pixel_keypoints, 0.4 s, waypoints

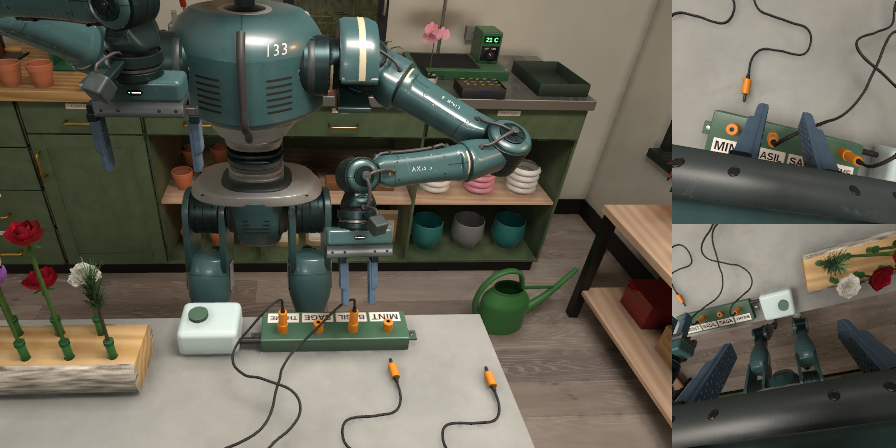R -252 -87 703, -4 83 56, -100 0 -7, 110. L 39 126 875, 1 99 10, -99 2 -10, 34. Base. Camera 1562, 4 -83 -56

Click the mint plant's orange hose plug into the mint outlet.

R303277500 L557550437538646479569644479 B500500500
